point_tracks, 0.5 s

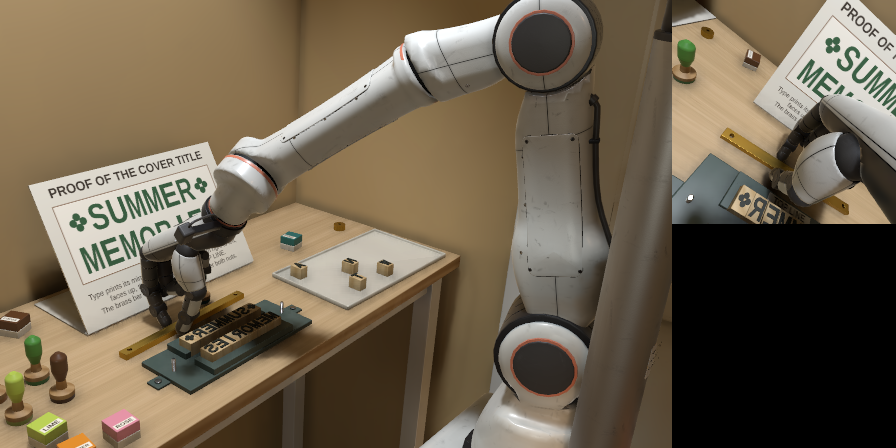R -245 150 1079, -5 94 35, -82 -24 52, 0, tips 22 54 175, 24 88 176, 8 61 91, -15 59 82, -31 59 74. Base. Camera 571, 5 -93 -37
0: (173.0, 248.2, 1.037)
1: (180.2, 322.1, 1.074)
2: (171.0, 318.1, 1.084)
3: (0.022, 0.054, 0.175)
4: (0.024, 0.088, 0.176)
5: (0.008, 0.061, 0.091)
6: (-0.015, 0.059, 0.082)
7: (-0.031, 0.059, 0.074)
base: (0.000, 0.000, 0.000)

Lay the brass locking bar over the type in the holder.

0: (159.9, 249.8, 1.030)
1: (167.3, 324.5, 1.066)
2: (158.6, 319.7, 1.078)
3: (0.021, 0.054, 0.175)
4: (0.023, 0.090, 0.177)
5: (0.010, 0.063, 0.094)
6: (-0.015, 0.060, 0.083)
7: (-0.030, 0.058, 0.075)
